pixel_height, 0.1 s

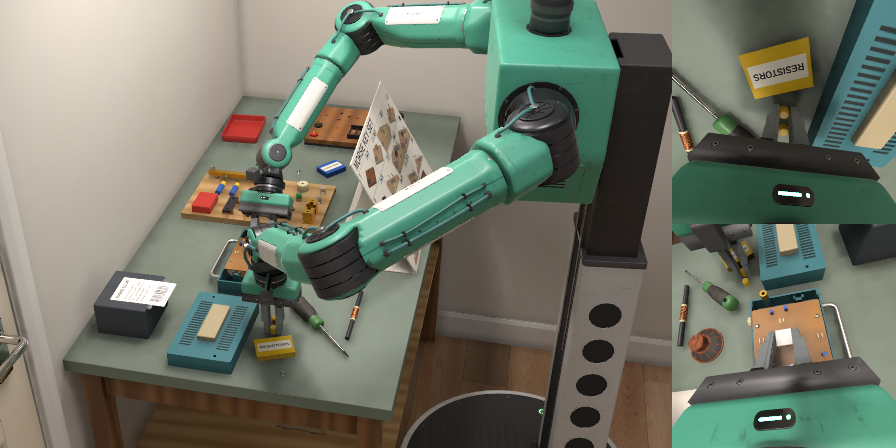R -167 1179 1685, -14 71 -69, -98 1 20, 23. L -128 1230 1478, 0 100 0, -98 0 21, 14. Base. Camera 1245, 0 55 83, 100 0 0

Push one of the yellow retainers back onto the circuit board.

R259248061500500500477 L273325015500500500486 B500500500
